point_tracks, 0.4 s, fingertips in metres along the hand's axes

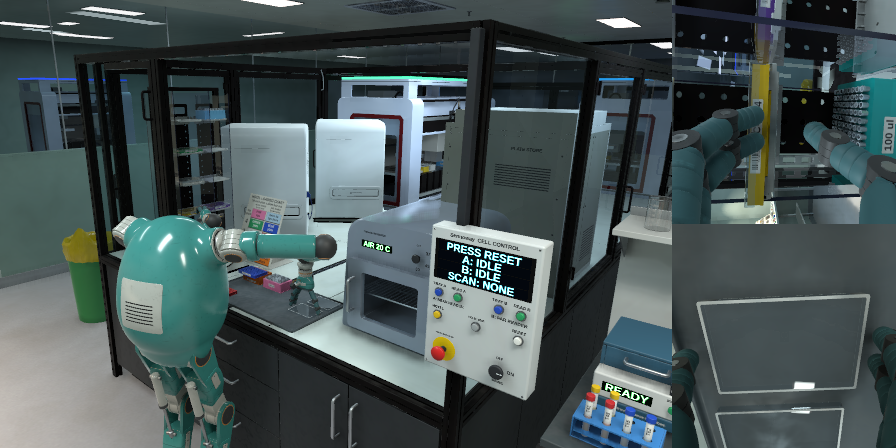R -133 358 2139, -2 97 26, -76 -18 62, 126, tips 0 -77 145, 12 75 146, -12 75 146. L -668 -37 2449, -48 -11 87, 9 98 17, 30, tips 0 24 145, 12 -23 147, -12 -23 147. Base. Camera 938, 1 -96 -26
0: (304.3, 279.9, 2.108)
1: (316.7, 310.8, 2.094)
2: (292.3, 301.1, 2.185)
3 thumb: (0.000, -0.077, 0.145)
4 index: (0.012, 0.075, 0.146)
5 middle: (-0.012, 0.075, 0.146)
10: (206.1, 217.8, 2.344)
11: (200.7, 220.5, 2.453)
12: (199.2, 210.5, 2.445)
13 thumb: (0.000, 0.024, 0.145)
14 index: (0.012, -0.023, 0.147)
15 middle: (-0.012, -0.023, 0.147)
base: (0.000, 0.000, 0.000)

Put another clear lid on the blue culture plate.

0: (304.0, 282.3, 2.113)
1: (316.4, 313.2, 2.098)
2: (292.0, 303.4, 2.189)
3 thumb: (0.000, -0.076, 0.145)
5 middle: (-0.012, 0.074, 0.147)
10: (204.6, 217.9, 2.353)
11: (199.3, 220.5, 2.462)
12: (197.9, 210.5, 2.453)
